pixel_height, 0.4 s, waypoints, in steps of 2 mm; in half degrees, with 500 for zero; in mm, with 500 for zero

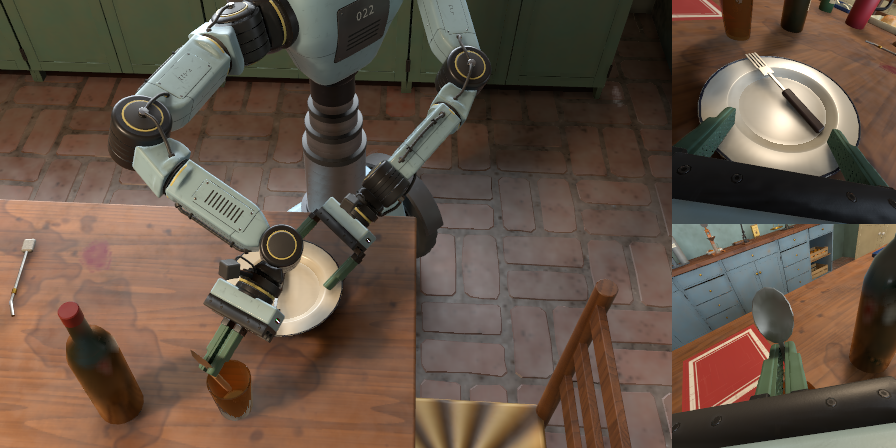R -211 980 529, -50 34 -80, -85 0 53, 5. L -73 1118 819, -70 45 -56, -63 0 78, 110. Camera 1909, -2 77 63, 100 2 0

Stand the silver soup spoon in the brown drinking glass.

R214379442500500500495 L310263394501500499501
